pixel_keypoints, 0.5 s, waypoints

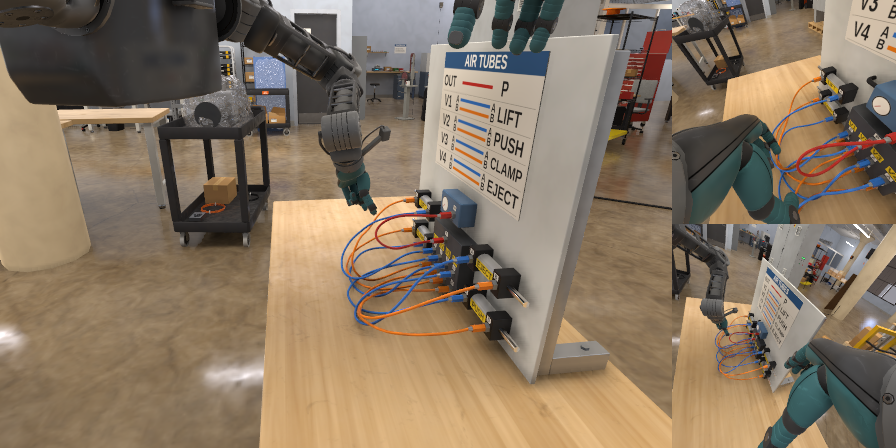R 123 -155 333, -15 87 47, 60 -31 74, 96, tips 15 -12 123, 21 106 124, 4 106 125, -13 107 122. L 79 -30 951, 37 90 23, 18 17 -97, 37, tips 15 -11 114, 15 -83 114, 6 -43 74, -10 -40 66. Base. Camera 575, 0 -92 -38

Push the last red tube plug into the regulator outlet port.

R706068500t500500500 L497409491519485492513477499t500500500i500500500m500500499r500500500
